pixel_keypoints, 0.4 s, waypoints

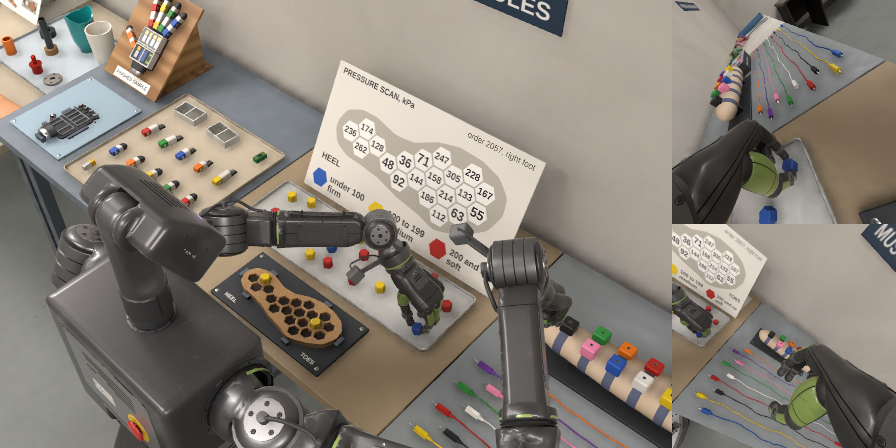R 271 154 1254, -11 77 63, 71 -38 59, 38, tips 15 21 124, 24 73 125, 6 73 125, -10 40 66, -21 39 59. L 162 200 1679, 4 70 71, -78 -42 46, 7, tips 15 -32 125, 15 -63 125, 6 -44 73, -10 -40 65, -21 -40 59. Base. Camera 1373, -4 -70 -71

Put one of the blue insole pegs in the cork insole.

R701564500669665501690641499t500500500i500501500m500500500r500500500l500500500 L580577489573633489581640490t500493498i501506499m500500496r500499497l500500498 B500500500
